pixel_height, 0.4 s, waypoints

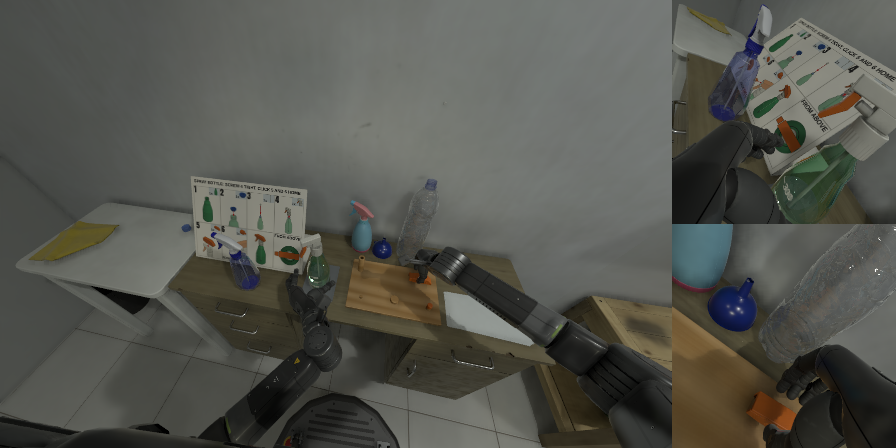R 273 640 417, 0 100 0, 17 0 98, 36, tips 15 22 124, 21 73 125, 4 73 125, -13 74 122, -27 77 109. L -69 588 367, 29 37 88, 95 0 -31, 96, tips 15 12 123, 21 -106 124, 4 -106 126, -13 -107 122, -28 -104 102. Base. Head 7 44. Camera 688, 0 70 71, 100 0 0

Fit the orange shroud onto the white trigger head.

R416275034501500500502t499497501i500500501m500499500r500500500l500499500 L312277100500500500500t500500500i500500500m500499500r500501500l500500501 B500500500
